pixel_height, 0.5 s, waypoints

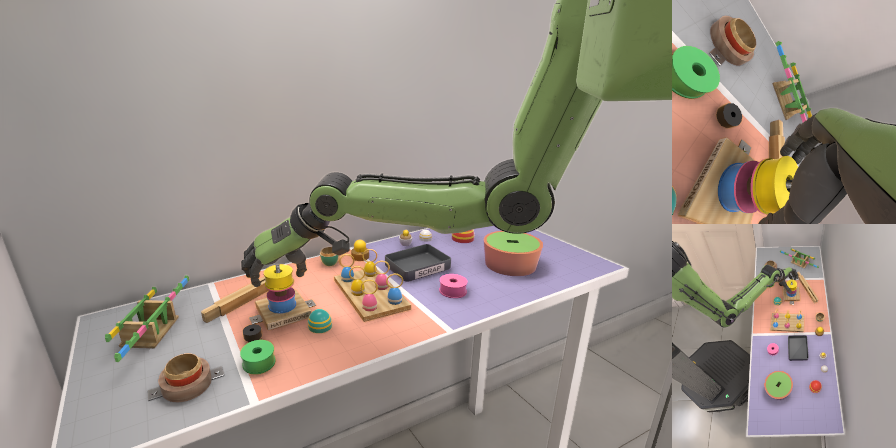R -138 409 740, -11 87 48, -98 0 -21, 71, tips 15 4 125, 21 90 126, 3 90 125, -13 90 122. Base. Camera 498, -2 38 92, 100 6 0

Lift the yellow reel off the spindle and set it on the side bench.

R277275087500500500485t500509500i500492500m501490500r500490500 B500500500
